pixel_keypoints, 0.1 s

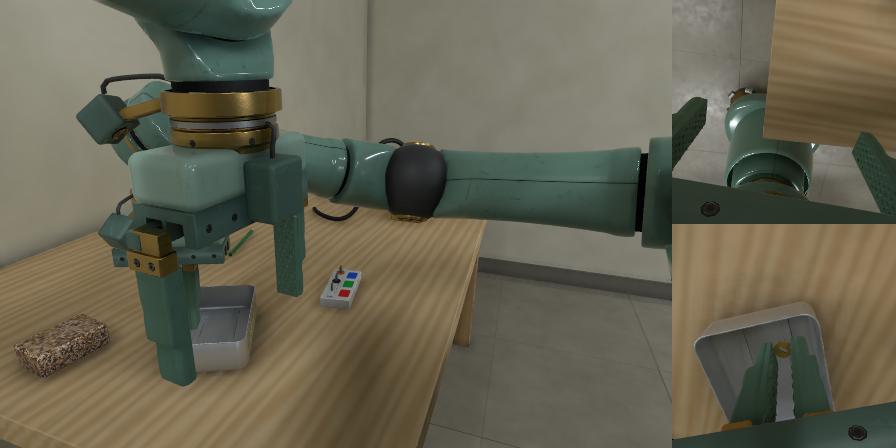R -173 105 514, 0 94 33, -100 3 -7, 12. L -66 63 318, 1 94 33, 47 -30 83, 110. Camera 332, -1 -94 -33

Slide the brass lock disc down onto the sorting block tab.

R333487501359636500335638501 L389378501
